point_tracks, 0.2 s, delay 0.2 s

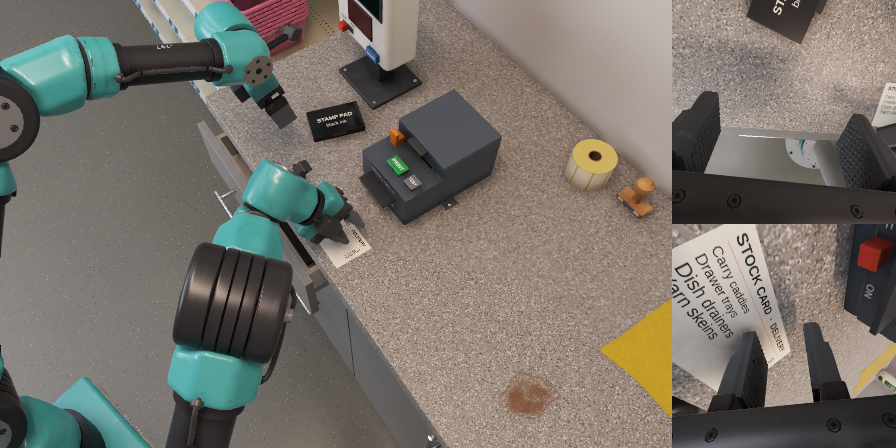R 22 5 1130, 65 33 69, 66 -69 -30, 32. L -117 -230 1148, 32 40 86, 48 72 -51, 94. Camera 1001, -6 -51 -86
0: (302.5, 202.8, 1.048)
1: (337.6, 235.5, 1.138)
2: (356.6, 216.0, 1.122)
10: (243.9, 60.0, 1.045)
11: (285.7, 119.4, 1.119)
12: (259.9, 81.9, 1.177)

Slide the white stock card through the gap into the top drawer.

0: (282.5, 216.7, 1.039)
1: (318.8, 249.4, 1.129)
2: (338.7, 229.0, 1.113)
10: (270.2, 75.2, 1.126)
11: (312.6, 128.1, 1.192)
12: (297.4, 87.8, 1.252)
